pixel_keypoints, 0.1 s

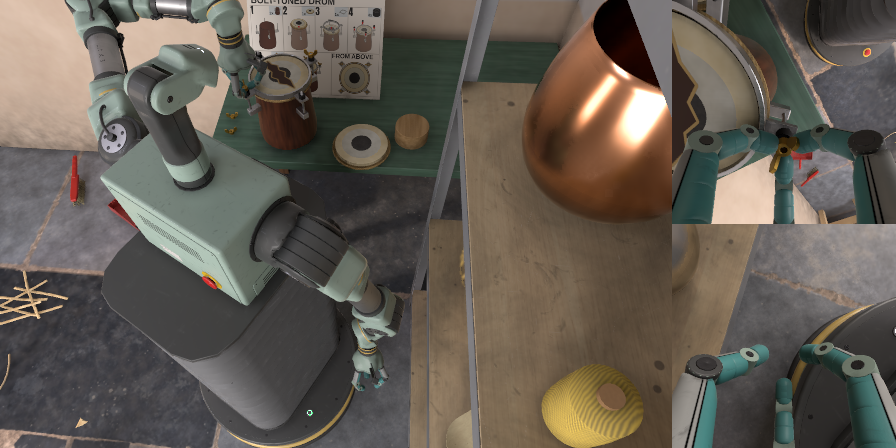R 103 496 1462, 6 83 55, -93 -15 32, 36, tips 0 -26 146, 22 13 147, -22 13 147. L -242 -357 1236, 5 53 85, -11 85 -52, 12, tips 0 16 132, 12 -7 133, -11 -6 131. Base. Camera 1839, -4 -53 -85

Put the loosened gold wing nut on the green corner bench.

R531695500541738499522729501t500500501i501500500m500500500 L398242499411302502407296496t500493495i489507492m508505493 B500500500
